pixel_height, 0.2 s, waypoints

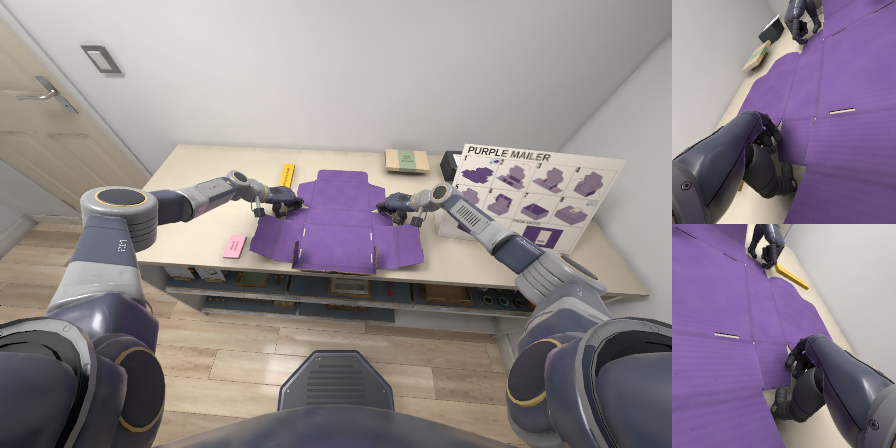R 191 655 499, -9 99 7, -79 -12 60, 20, tips 15 22 107, 17 70 108, 6 43 74, -10 40 66, -21 39 60. L -168 654 528, 10 99 6, -87 12 -48, 20, tips 15 -22 107, 17 -70 107, 6 -44 74, -10 -40 66, -21 -39 60. Base. Head 0 54. Camera 654, 0 81 59, 100 0 0

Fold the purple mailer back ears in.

R385218000500499500498t502503499i500501499m501500500r500500499l500500499 L292212000500501499498t502498499i500499500m500500500r500500500l500501500 B501500500 E500499
